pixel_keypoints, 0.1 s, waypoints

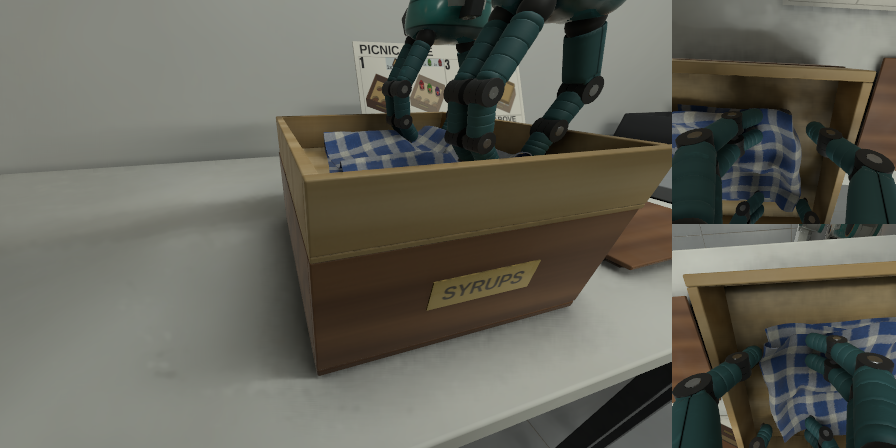R 149 -67 209, 0 87 50, -97 13 -22, 42, tips 0 -31 145, 12 29 146, -12 29 146. L 118 -125 308, 0 87 50, 97 -13 22, 43, tips 0 31 146, 12 -29 147, -12 -29 147. Base. Head 0 30. Camera 987, 0 -87 -50

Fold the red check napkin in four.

R751094453705357471642361461t500500500i500501500m500501500 L616144470613335476572337478t500499500i500499500m500500500 B500499500 E501497
